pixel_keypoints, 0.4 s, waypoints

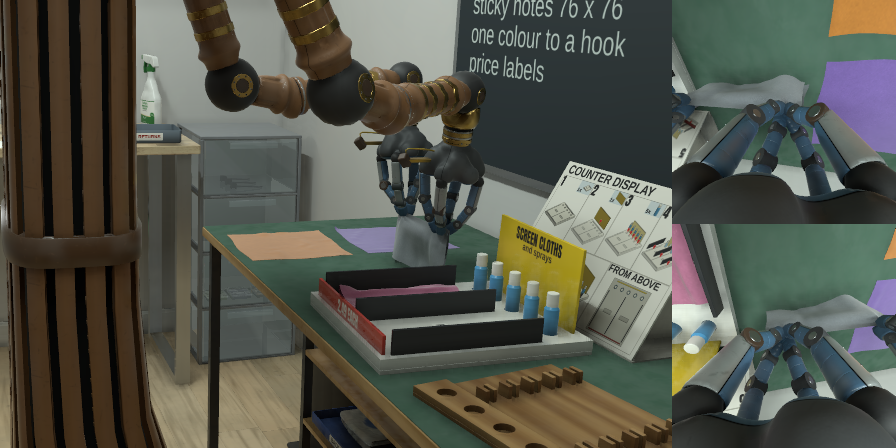R 222 1 1914, -10 92 39, 43 -31 85, 0, tips 0 -10 180, 13 -3 182, -1 8 183, -13 1 180. L 157 -39 2081, 2 100 7, -91 -1 42, 0, tips 0 10 180, 11 2 182, -2 -7 182, -14 -1 180. Base. Camera 548, 4 -97 -23

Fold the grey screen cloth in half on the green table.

R596432494586516494589511494t500524485i464503474m501461474r533498477 L551405496547485496555485496t500477485i465498474m502537476r532501478 B500500500
